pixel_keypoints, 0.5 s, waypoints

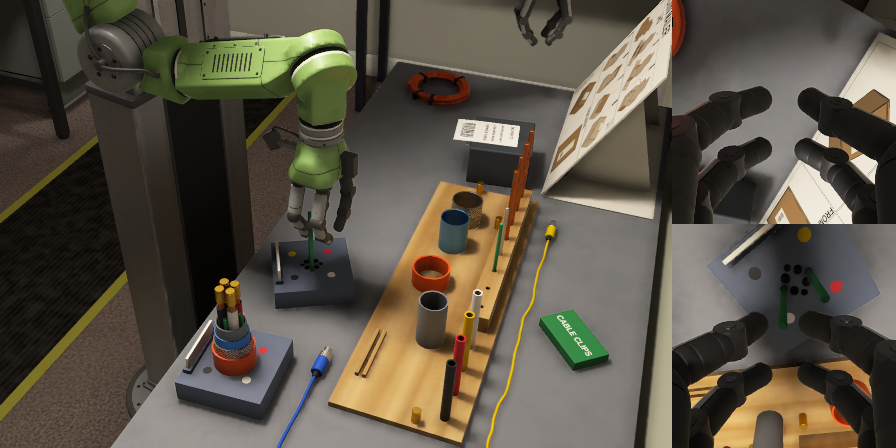R -20 3 1148, 0 80 60, 47 -53 70, 18, tips 18 -17 146, 18 17 146, -18 16 146, -18 -16 146. L 411 -382 1599, 0 80 60, 100 -2 2, 15, tips 18 16 147, 18 -15 147, -18 -15 147, -18 15 147. Base. Camera 1626, 0 -79 -61

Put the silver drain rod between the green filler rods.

R500364482493484482507461485t500500500i500500500m500500500r500500500 L711136500711217500692217500t500501499i500500500m500500500r500500500 B500500500
